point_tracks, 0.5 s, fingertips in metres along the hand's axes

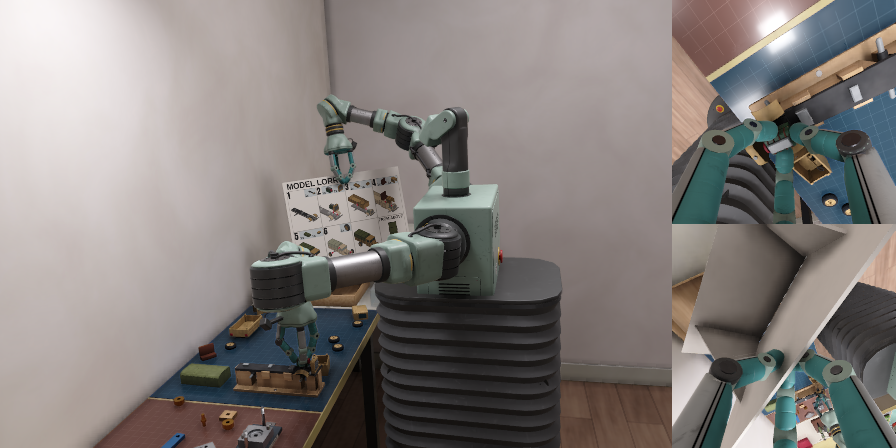R 25 -145 1976, 18 98 -1, 36 -8 -93, 0, tips 0 -8 146, 5 5 146, -5 5 146. L -83 314 1409, 8 97 22, -96 1 28, 16, tips 0 15 145, 14 -7 146, -15 -8 145. Base. Camera 704, -8 -97 -23
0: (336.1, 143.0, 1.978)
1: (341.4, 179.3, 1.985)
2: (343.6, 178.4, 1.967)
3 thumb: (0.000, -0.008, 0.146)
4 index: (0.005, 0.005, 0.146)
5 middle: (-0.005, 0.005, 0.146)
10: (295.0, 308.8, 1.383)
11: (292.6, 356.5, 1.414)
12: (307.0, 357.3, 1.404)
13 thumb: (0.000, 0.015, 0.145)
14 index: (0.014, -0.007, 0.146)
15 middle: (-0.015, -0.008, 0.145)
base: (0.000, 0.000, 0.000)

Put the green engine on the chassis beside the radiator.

0: (336.1, 142.5, 1.977)
1: (339.9, 179.4, 1.997)
2: (345.1, 177.3, 1.953)
3 thumb: (0.000, 0.015, 0.130)
4 index: (-0.022, -0.013, 0.121)
5 middle: (0.021, -0.013, 0.121)
10: (296.2, 312.2, 1.385)
11: (297.4, 360.1, 1.413)
12: (305.9, 360.3, 1.408)
13 thumb: (0.000, 0.008, 0.142)
14 index: (0.001, -0.001, 0.139)
15 middle: (-0.002, -0.003, 0.139)
